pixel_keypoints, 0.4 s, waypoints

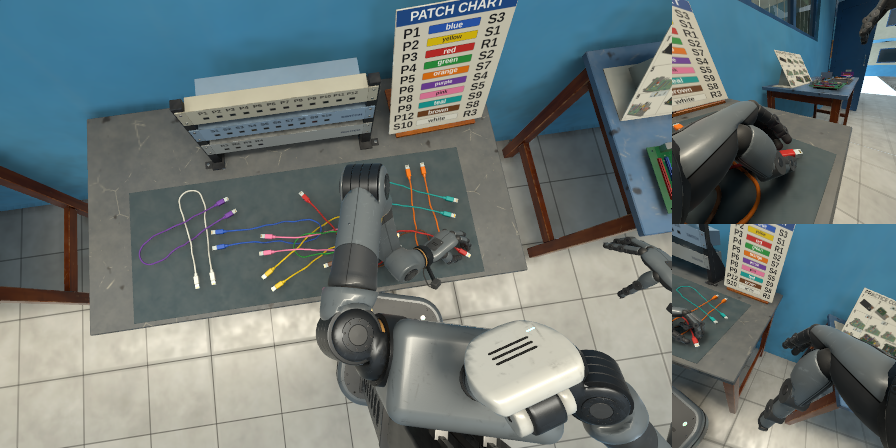R 681 109 968, -30 24 92, -6 -97 23, 96, tips 17 -13 122, 29 106 123, 6 107 125, -18 107 121. L 370 81 1180, 68 27 68, -47 87 12, 20, tips 17 -29 123, 25 -65 125, 6 -65 125, -13 -40 66. Base. Camera 1196, 0 -21 -98

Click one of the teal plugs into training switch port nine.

Rt500500500i500500500m500500500r500500500 L608518444625545449634523448t500500500i500500500m500500500r500500500 B500500500
